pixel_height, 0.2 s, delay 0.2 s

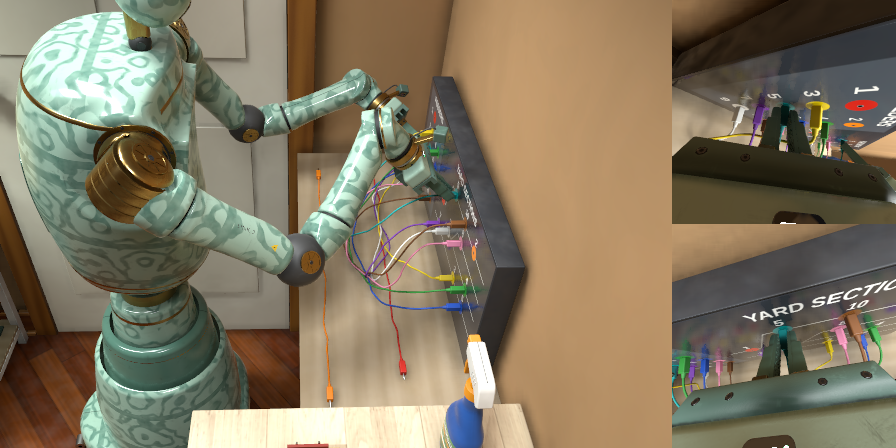R 256 801 1027, 71 70 4, 5 1 -100, 11. L 243 878 1306, 73 41 -54, 4 -82 -57, 11. Base. Camera 1026, 3 66 75, 100 -4 0

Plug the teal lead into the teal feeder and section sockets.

R444191225500500500513 L419144148500501500513 B500500500
